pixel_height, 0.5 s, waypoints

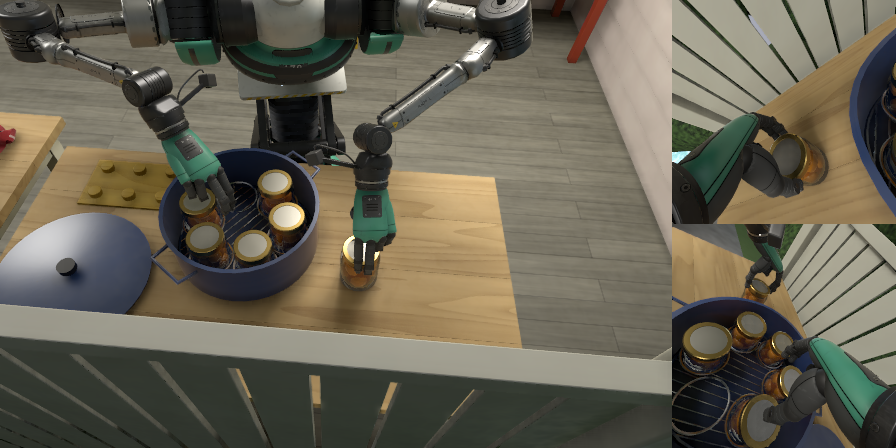R -224 691 579, 0 100 0, 68 0 -73, 83, tips 15 -2 124, 23 95 126, 6 96 126, -9 40 66, -21 39 60. L 65 753 491, 1 100 0, -4 0 100, 68, tips 16 -4 125, 24 -87 126, 7 -87 125, -10 -42 57, -22 -41 52. Base. Camera 854, 2 81 59, 100 -2 0

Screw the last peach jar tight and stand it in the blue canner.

R212191164500500500501t500499500i500500500m500501500r500500500l500500500 L360250098501596502485t500488500i500504500m500507500r500500500l500499499 B500500500
